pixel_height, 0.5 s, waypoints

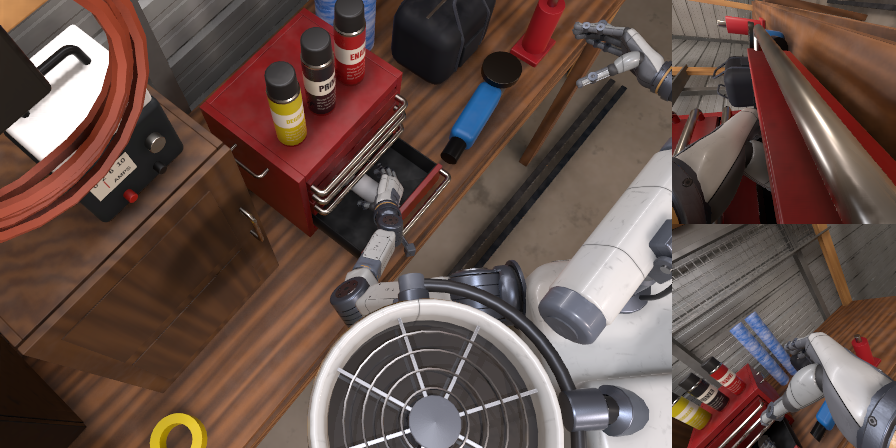R 434 898 684, -94 31 10, 8 -8 99, 96, tips 15 -12 123, 21 106 124, 4 106 125, -13 107 122, -28 104 102. L 54 1358 619, -55 69 47, -64 2 -77, 75, tips 15 -2 125, 21 -92 126, 4 -91 126, -13 -89 122, -28 -99 105. Camera 1432, -3 93 36, 100 3 0

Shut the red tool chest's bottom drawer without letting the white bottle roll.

L378190102499500500501t500501500i500499500m500499500r500497500l500505502
